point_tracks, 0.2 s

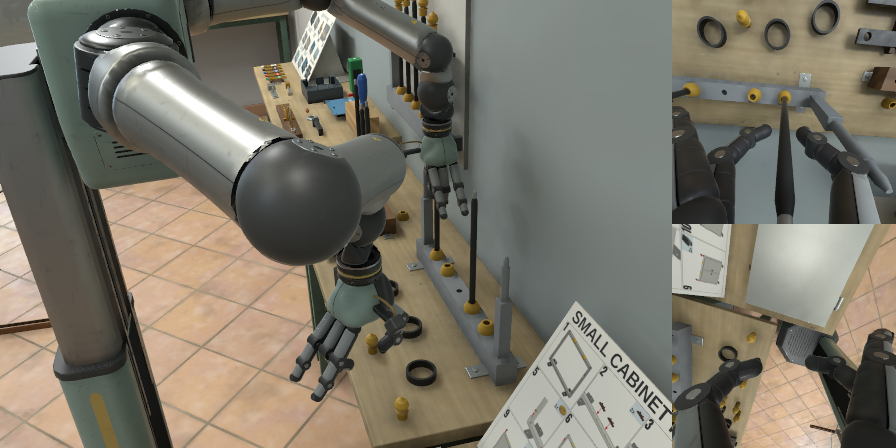R 43 195 933, 8 87 48, -83 32 -45, 44, tips 0 -32 129, 23 96 135, 0 30 131, -23 102 129. L 220 -59 1400, 8 88 47, -20 -45 87, 27, tips 0 23 145, 23 -102 130, 0 -22 147, -23 -100 131. Base. Camera 1618, -8 -87 -48
0: (360.1, 289.7, 0.876)
1: (382.8, 349.2, 0.948)
2: (346.9, 367.6, 0.919)
3: (0.000, -0.032, 0.129)
4: (0.023, 0.096, 0.135)
5: (0.000, 0.030, 0.131)
6: (-0.023, 0.102, 0.129)
10: (436.2, 143.8, 1.344)
11: (433.0, 191.4, 1.421)
12: (440.4, 200.4, 1.379)
13: (0.000, 0.023, 0.145)
14: (0.023, -0.102, 0.130)
15: (0.000, -0.022, 0.147)
16: (-0.023, -0.100, 0.131)
base: (0.000, 0.000, 0.000)

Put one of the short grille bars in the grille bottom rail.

0: (360.0, 289.5, 0.876)
1: (382.8, 349.0, 0.948)
2: (346.7, 367.5, 0.919)
4: (0.023, 0.100, 0.131)
6: (-0.023, 0.102, 0.130)
10: (436.2, 132.8, 1.332)
11: (433.0, 181.4, 1.409)
12: (440.5, 190.1, 1.368)
13: (0.000, 0.023, 0.144)
14: (0.023, -0.103, 0.129)
16: (-0.023, -0.103, 0.129)
